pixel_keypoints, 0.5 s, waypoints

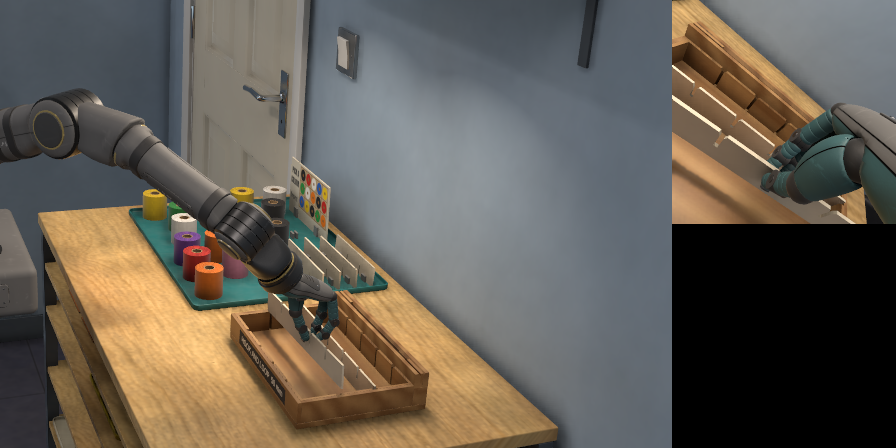R -38 159 1626, -6 88 47, 94 -10 32, 0, tips 13 33 105, 18 45 105, 3 47 105. Base. Camera 803, 7 -93 -35

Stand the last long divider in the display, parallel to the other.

R478561502467669501480666501t501505499i500496499m500499500
